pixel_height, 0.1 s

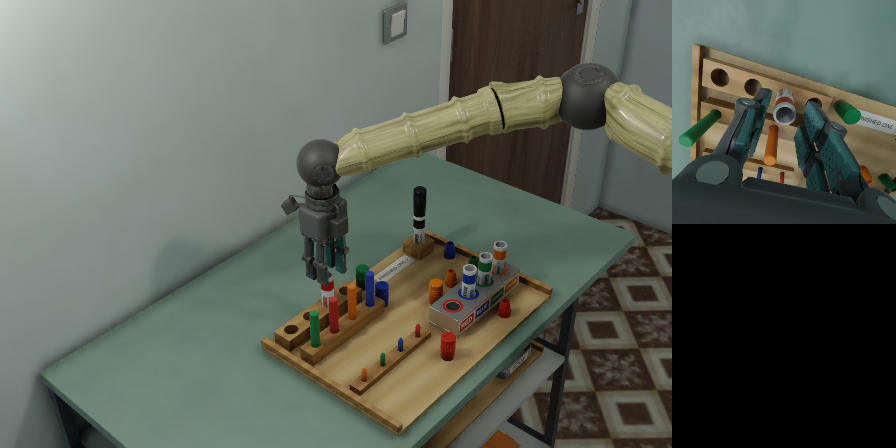R -50 977 1309, 1 100 0, 67 0 74, 38. Camera 1105, -2 56 83, 100 3 0

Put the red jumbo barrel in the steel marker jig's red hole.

R326276104
